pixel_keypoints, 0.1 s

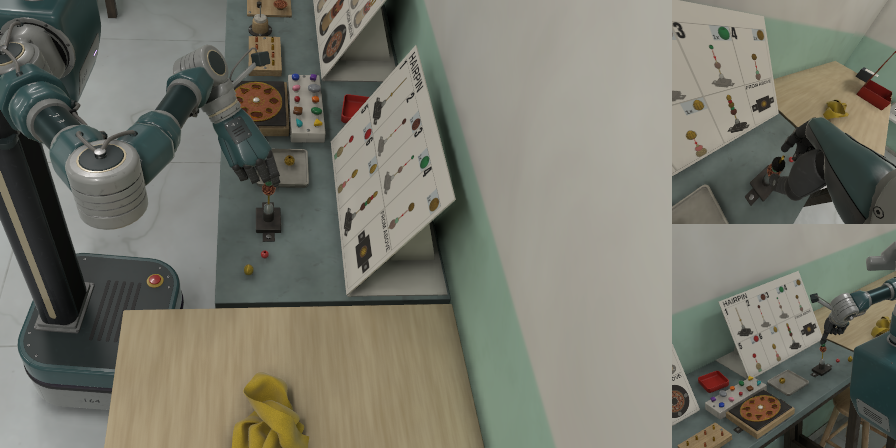R -126 -97 1308, 20 51 83, 49 68 -54, 23, tips 15 21 125, 15 73 125, 6 44 74, -10 40 66, -22 39 60. Base. Camera 1069, 8 -66 -75

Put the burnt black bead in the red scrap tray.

R412362503426410504438435501t500500500i500500500m500500500r500500499l500500500 B500500500
